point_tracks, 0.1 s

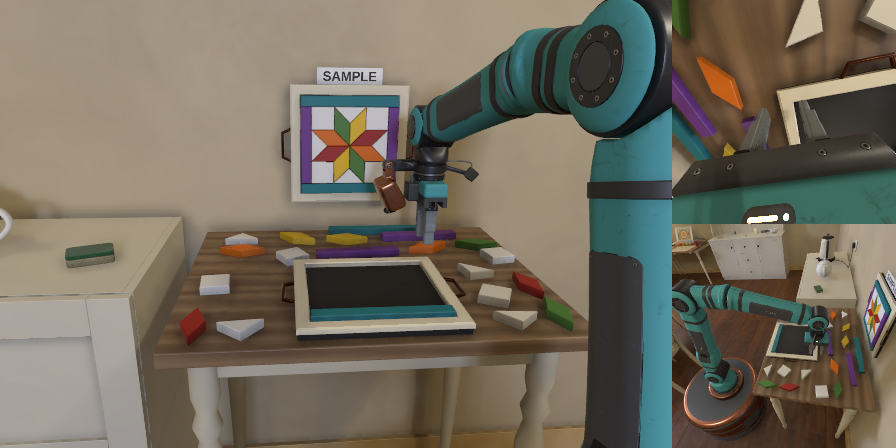R 186 22 1050, -2 95 31, 13 31 -94, 41. Base. Camera 424, 1 -95 -31
0: (427.7, 177.5, 1.013)
1: (419.3, 228.9, 1.079)
2: (428.0, 238.5, 1.021)
base: (0.000, 0.000, 0.000)

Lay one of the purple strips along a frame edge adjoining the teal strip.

0: (429.5, 170.1, 1.084)
1: (421.3, 218.6, 1.150)
2: (429.7, 227.1, 1.093)
